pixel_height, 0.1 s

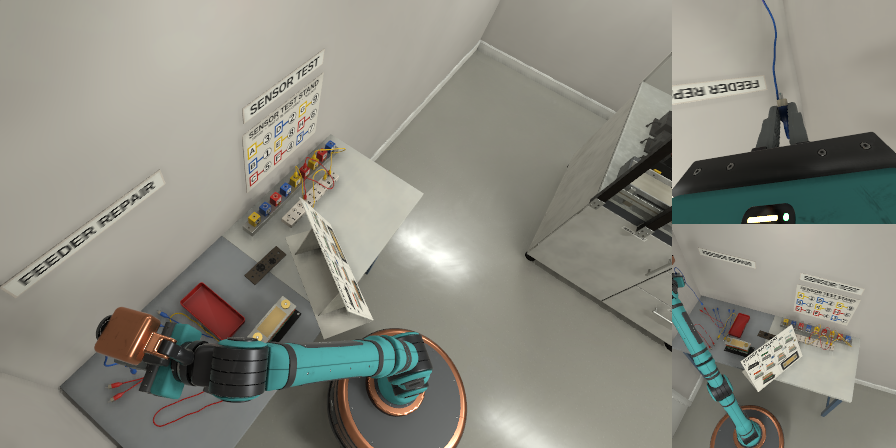R -258 737 149, -90 40 15, -16 1 -99, 13. Camera 1339, 13 85 51, 99 -15 0

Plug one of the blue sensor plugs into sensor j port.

R121350624500500506487
